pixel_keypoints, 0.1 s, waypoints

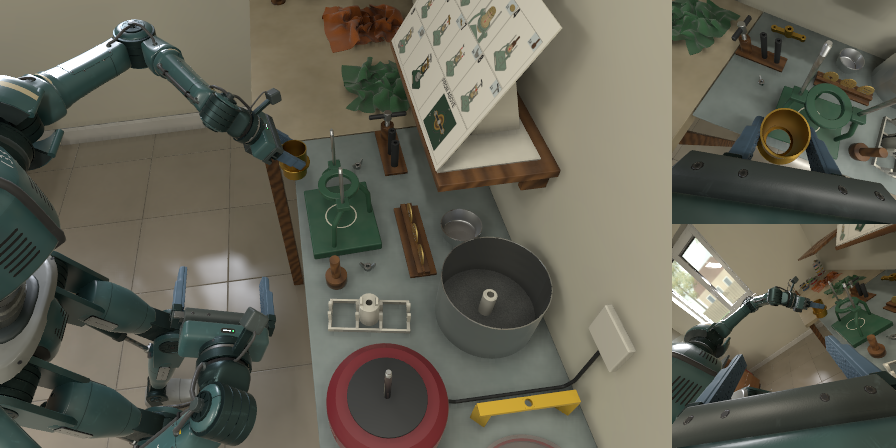R -165 86 744, -16 -66 73, 92 16 35, 110. L -91 -156 1123, 65 29 70, 29 76 -58, 56. Base. Camera 965, -6 -61 -79

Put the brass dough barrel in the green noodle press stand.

R388687500 L421373447470425440466393439
